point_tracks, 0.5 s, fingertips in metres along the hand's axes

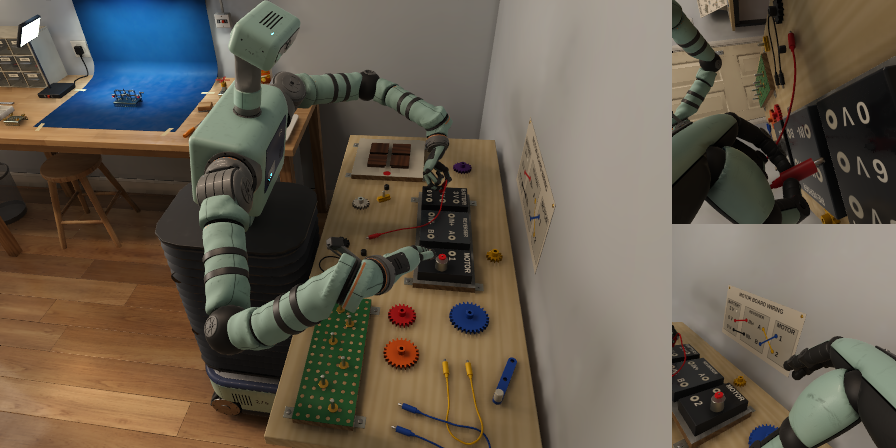R 126 74 913, 13 20 97, 91 -40 -4, 81, tips 13 -10 103, 18 89 104, 3 90 105. L 305 -100 1355, 53 85 -3, 75 -44 50, 2, tips 16 -28 90, 17 -47 92, 5 -38 53. Base. Camera 907, -6 -76 -64
0: (402.2, 253.8, 0.796)
1: (377.1, 273.1, 0.915)
2: (426.2, 251.8, 0.911)
3 thumb: (0.013, -0.010, 0.103)
4 index: (0.018, 0.089, 0.104)
5 middle: (0.003, 0.090, 0.105)
10: (421.1, 151.1, 1.359)
11: (446.3, 185.8, 1.360)
12: (441.4, 188.9, 1.349)
13 thumb: (0.016, -0.028, 0.090)
14 index: (0.017, -0.047, 0.092)
15 middle: (0.005, -0.038, 0.053)
base: (0.000, 0.000, 0.000)

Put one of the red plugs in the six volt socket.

0: (402.1, 253.8, 0.796)
1: (377.1, 273.1, 0.915)
2: (426.1, 251.8, 0.911)
10: (420.8, 154.9, 1.367)
11: (445.8, 189.4, 1.368)
12: (441.3, 192.3, 1.358)
13 thumb: (0.017, -0.032, 0.088)
14 index: (0.016, -0.043, 0.090)
